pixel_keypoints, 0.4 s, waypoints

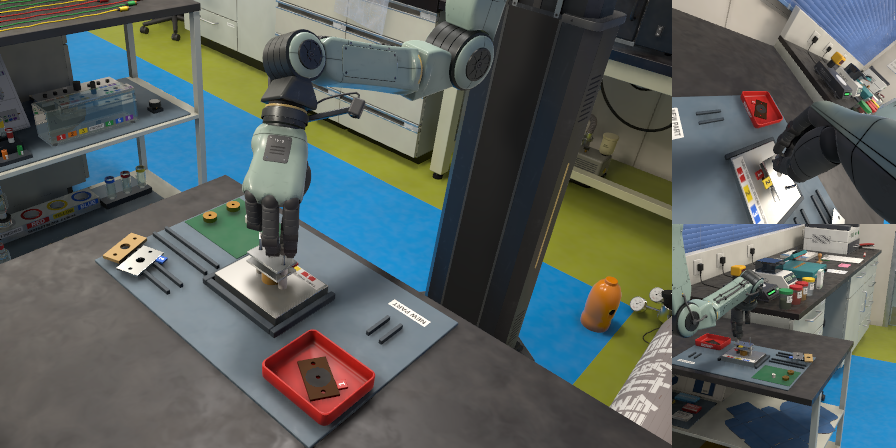R -75 26 905, -8 83 56, -14 54 -83, 2, tips 20 45 149, 31 67 150, 8 65 150, -13 51 67. Base. Camera 641, 8 -83 -56

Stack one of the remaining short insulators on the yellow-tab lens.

R451417501450521499446531503t501508498i499496498m500496498r500499501 B500500500
